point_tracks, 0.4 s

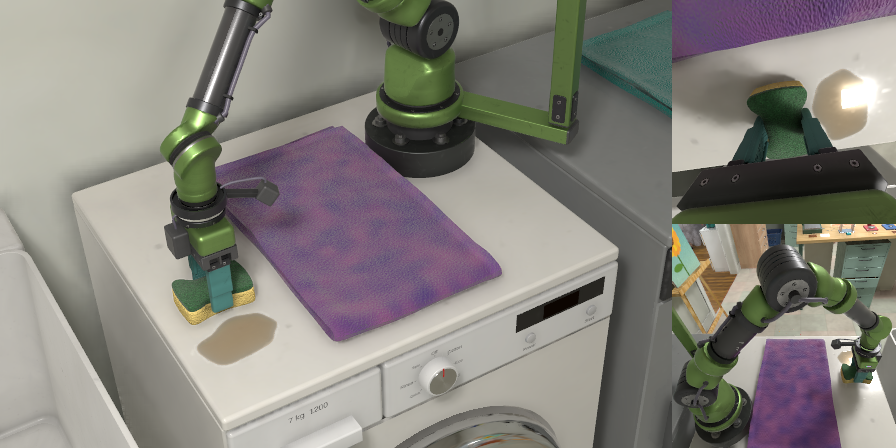R -162 85 1466, 5 80 60, 49 51 -71, 47. Camera 966, -5 -80 -60
0: (200.2, 214.5, 1.394)
1: (201.2, 274.2, 1.490)
2: (222.2, 301.9, 1.442)

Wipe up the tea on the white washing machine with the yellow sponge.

0: (222.1, 242.8, 1.349)
1: (222.0, 302.9, 1.444)
2: (243.8, 331.8, 1.398)
